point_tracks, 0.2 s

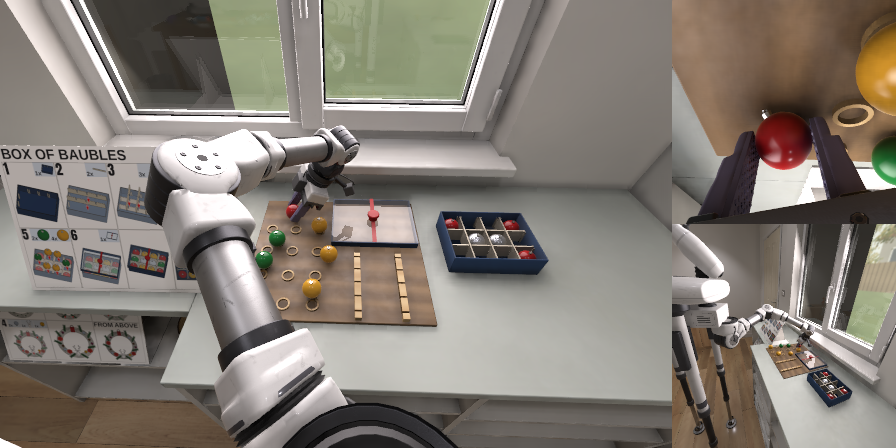R -108 -35 777, -53 60 60, 21 78 -58, 39. Base. Head 16 45. Camera 559, 0 -71 -71
0: (316.1, 177.8, 0.705)
1: (292.0, 201.2, 0.794)
2: (295.0, 218.3, 0.760)
base: (0.000, 0.000, 0.000)
head: (0.279, 0.787)

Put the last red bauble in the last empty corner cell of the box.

0: (315.1, 175.6, 0.699)
1: (291.7, 199.8, 0.789)
2: (294.7, 216.3, 0.756)
